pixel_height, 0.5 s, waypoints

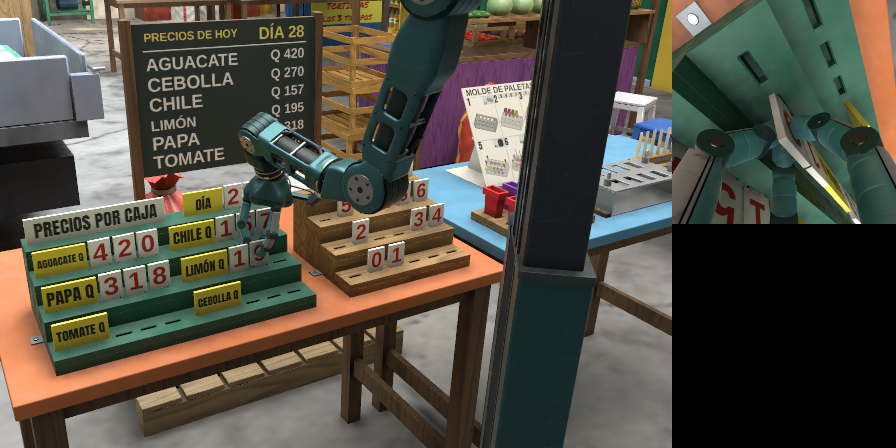R -143 601 1287, -19 97 -18, -47 -25 -85, 1, tips 0 -7 152, 12 7 153, -6 3 152. Base. Camera 709, 1 39 92, 100 -2 0

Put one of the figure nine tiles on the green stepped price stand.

R257248103500500500500t500512493i481489488m515491489 B500500500
